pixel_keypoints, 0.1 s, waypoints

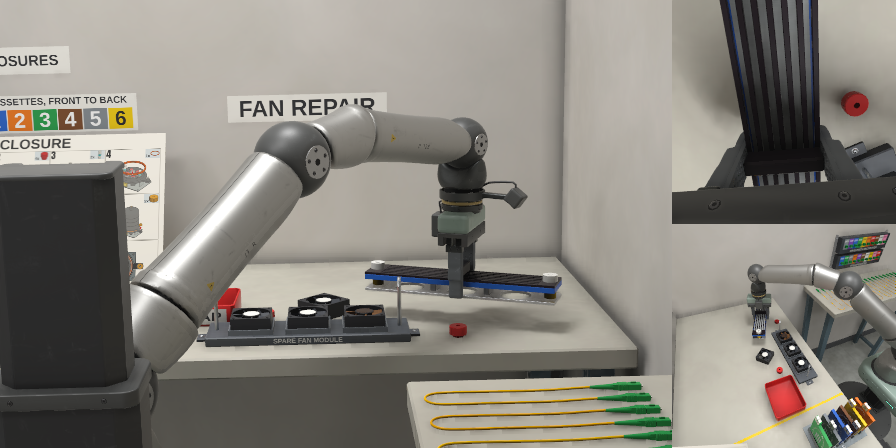R 196 95 1745, 2 98 20, -36 19 -91, 58. Camera 501, -2 -98 -20

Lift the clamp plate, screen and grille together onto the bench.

R624480500629585498618601503
